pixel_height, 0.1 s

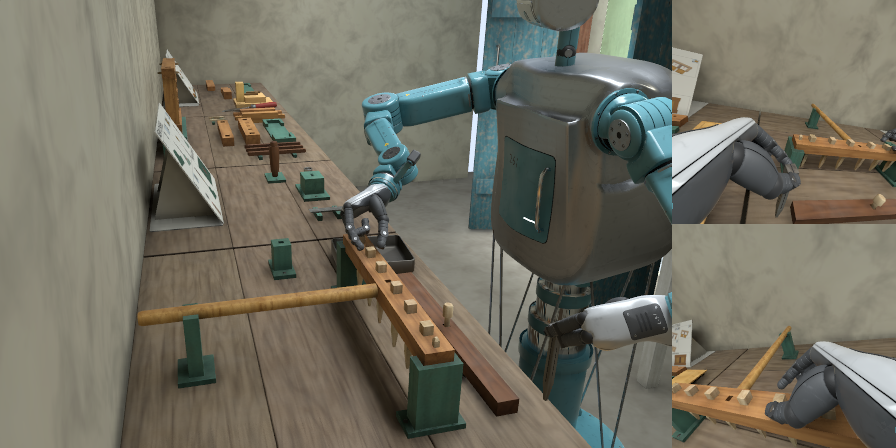R 62 439 1015, 17 56 -81, -98 -2 -21, 13, tips 15 26 125, 15 66 126, 7 44 65. L 294 415 675, -36 58 73, 90 0 44, 4, tips 16 -33 124, 16 -59 126, 7 -45 63. Base. Camera 594, 0 37 93, 100 0 0

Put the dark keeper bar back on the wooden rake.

R379229183501499500522t500483500i500517500m500500507 L560328179500500500496t502489497i502511496m500500500 B500500500
